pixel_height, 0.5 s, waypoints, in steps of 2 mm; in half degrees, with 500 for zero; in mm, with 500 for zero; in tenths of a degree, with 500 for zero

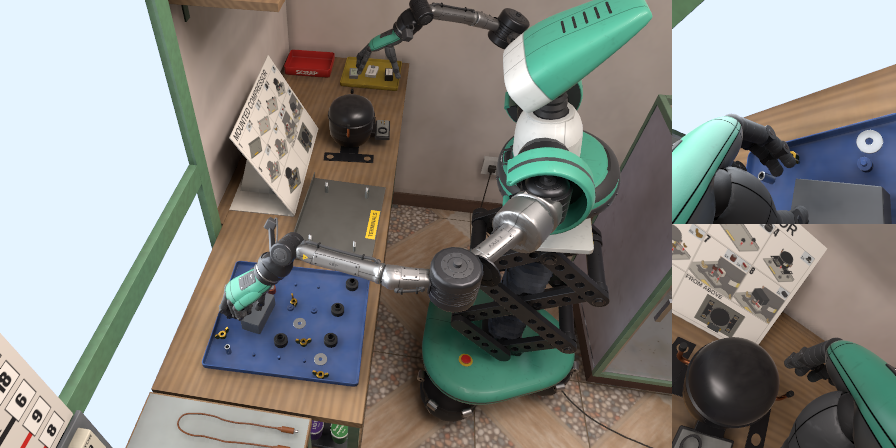R 130 806 1392, 0 100 0, -97 0 26, 96, tips 15 -12 123, 21 106 124, 4 106 125, -13 107 122, -28 104 102. L -201 971 653, -1 100 0, 97 1 26, 36, tips 15 -21 125, 24 -72 125, 6 -73 126, -10 -40 66, -22 -39 60. Base. Camera 1848, 0 73 69, 100 0 0

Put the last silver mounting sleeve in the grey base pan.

R378071521t500500500i500500500m500500500r500500500l500500500 L225338431499484500501t500500500i500500500m500500500r500500499l500500500
